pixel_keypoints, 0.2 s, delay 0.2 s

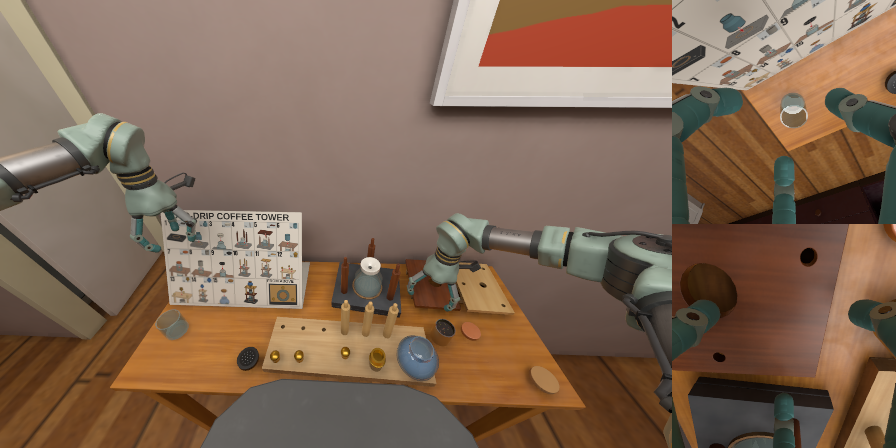R 293 207 688, 0 78 62, -51 53 -67, 104, tips 0 -60 147, 52 30 147, -52 30 146. L -408 31 564, 0 78 62, 100 2 -3, 69, tips 0 42 146, 37 -22 146, -37 -21 147. Base. Camera 645, 0 -78 -62

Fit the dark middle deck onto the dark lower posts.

R602569528595586519587627531t500505500i497498500m504498500 L314456500354518500322516500t500500500i500500500m500500500 B500500500
